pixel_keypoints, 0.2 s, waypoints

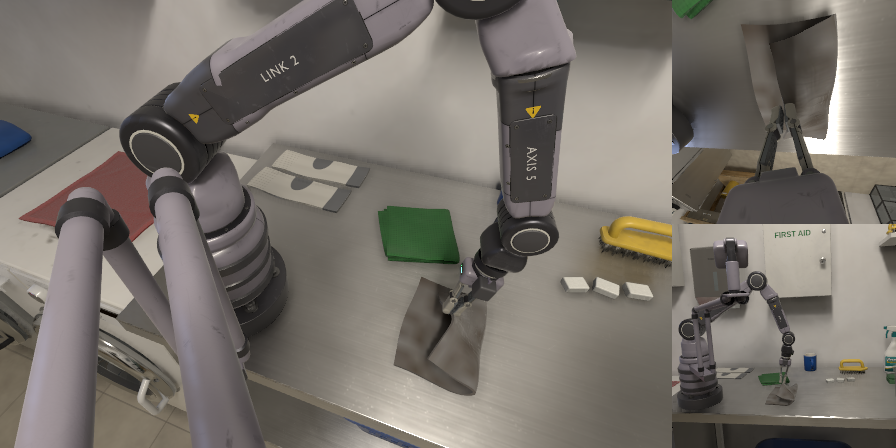R 188 131 557, -18 66 73, 96 29 -4, 3. Camera 569, 0 -70 -71

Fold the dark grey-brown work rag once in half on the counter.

R631560536589618530604626530
